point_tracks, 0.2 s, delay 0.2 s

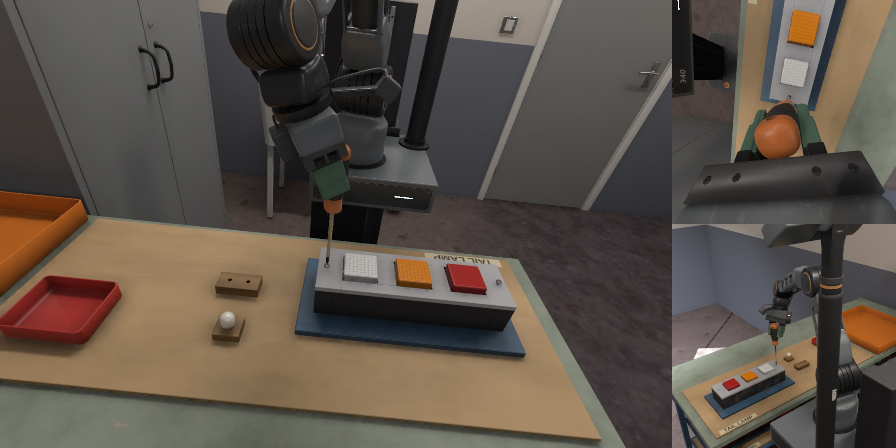R -9 -61 460, 27 71 65, 30 58 -76, 32. Base. Camera 461, 8 -81 -58
0: (297.8, 93.6, 0.382)
1: (323.0, 169.1, 0.480)
2: (334.1, 187.5, 0.440)
base: (0.000, 0.000, 0.000)

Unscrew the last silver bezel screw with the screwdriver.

0: (306.9, 83.8, 0.418)
1: (334.2, 172.8, 0.472)
2: (325.4, 178.2, 0.457)
